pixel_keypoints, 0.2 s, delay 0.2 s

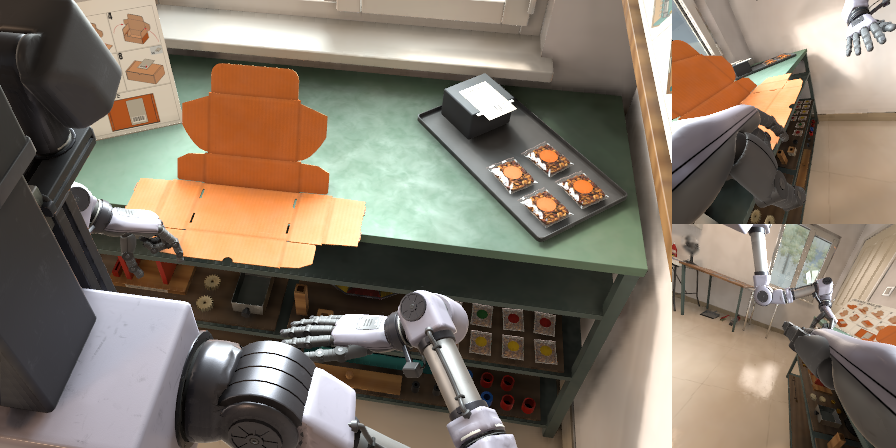R -3 256 1181, -37 73 58, -89 -45 1, 30, tips 56 104 75, 30 144 97, 5 154 102, -20 144 98, -44 120 88. L -350 78 1347, 24 80 56, -90 40 -19, 45, tips 15 -5 124, 24 -87 126, 5 -43 74, -11 -40 66, -27 -38 59. Base. Camera 1866, -2 -65 -76

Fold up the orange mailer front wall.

R501653536479711542460689540t500500500i500499501m500500500r500500500l499502497 L314449494317530501352514498t500500500i500500500m500500500r500500500l500500499 B500500500
